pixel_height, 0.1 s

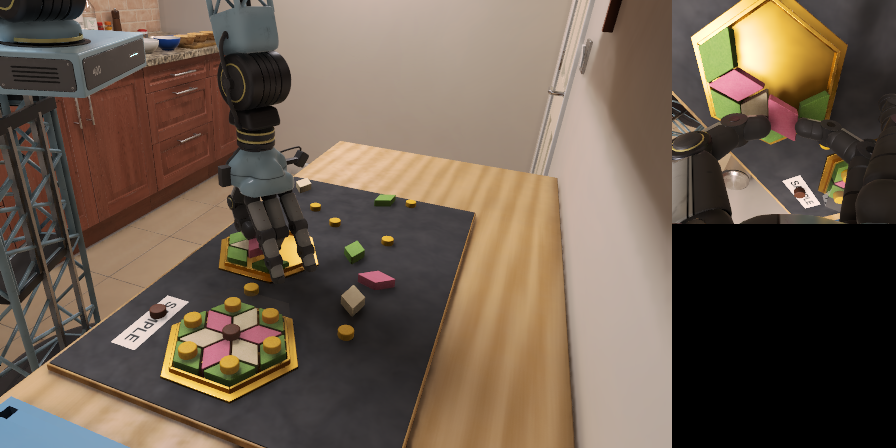R -113 424 740, 0 100 0, 62 0 -78, 26, tips 0 -27 158, 30 111 167, 0 22 160, -30 111 168. Camera 478, 2 46 89, 100 -5 0

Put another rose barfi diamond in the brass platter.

R257245046500500500485t500502499i500500500m500497499r500500500
